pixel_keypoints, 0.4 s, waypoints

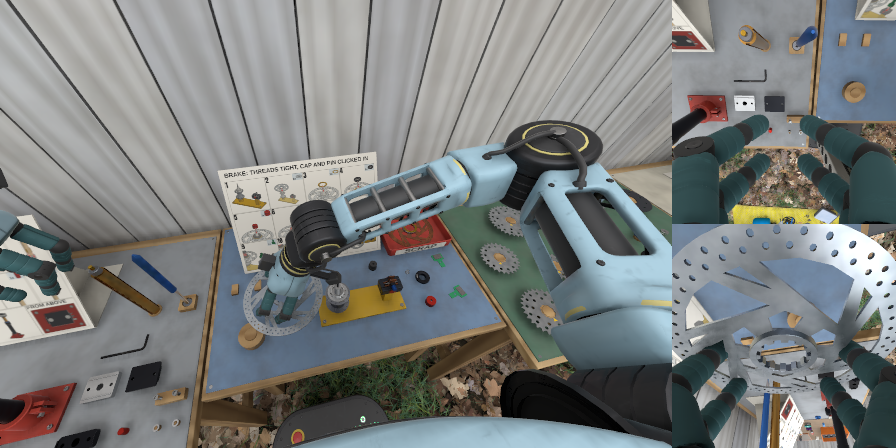R -124 139 479, -45 58 68, -1 76 -65, 81, tips 19 -49 131, 19 48 131, -19 39 132, -19 -41 132. L -409 75 327, 0 66 75, 98 -16 14, 24, tips 19 20 131, 19 -20 131, -19 -20 131, -19 20 131. Base. Camera 1395, 0 -66 -76

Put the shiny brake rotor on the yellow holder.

R516533547489551526487606552t499514500i500479500m500483497r500524496 L114494499223575501183585498t500499500i500500500m500500500r500500500 B500500500
